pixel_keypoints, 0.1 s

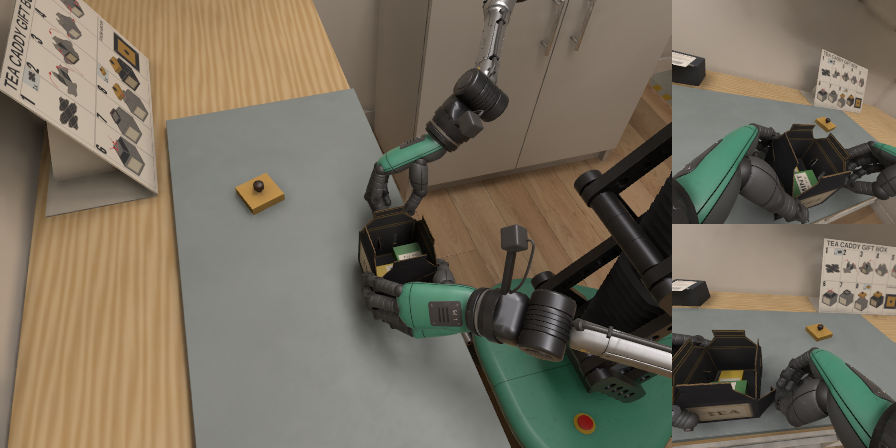R 93 -10 889, -6 93 35, -99 -10 11, 5, tips 16 41 120, 21 59 123, 4 62 124, -12 61 122, -27 63 109. L 97 70 805, -19 -26 95, 97 -20 14, 91, tips 15 8 124, 21 -99 125, 5 -97 126, -12 -98 122, -28 -93 108. Base. Camera 742, -2 -63 -77

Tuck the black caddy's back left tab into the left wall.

R561381497562493498549493496t500503500i500498500m500498500r500499500l500499500 L596624505600564503535585506t497484503i500508501m500508500r500502500l500500500
